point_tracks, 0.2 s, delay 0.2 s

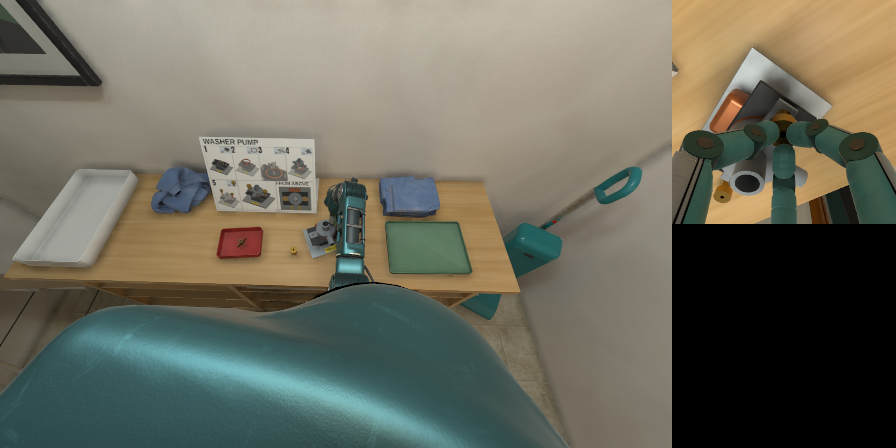R 12 -16 898, 0 51 86, 45 77 -46, 9, tips 0 -14 153, 10 6 152, -11 6 152. Base. Camera 885, 0 -50 -86
0: (338.6, 198.9, 0.795)
1: (336.5, 215.5, 0.905)
2: (340.1, 221.6, 0.892)
3: (0.000, -0.014, 0.153)
4: (0.010, 0.006, 0.152)
5: (-0.011, 0.006, 0.152)
base: (0.000, 0.000, 0.000)

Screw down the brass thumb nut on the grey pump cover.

0: (338.5, 198.2, 0.790)
1: (336.4, 214.6, 0.901)
2: (340.0, 221.4, 0.886)
3: (0.000, -0.013, 0.152)
4: (0.013, 0.007, 0.154)
5: (-0.012, 0.007, 0.154)
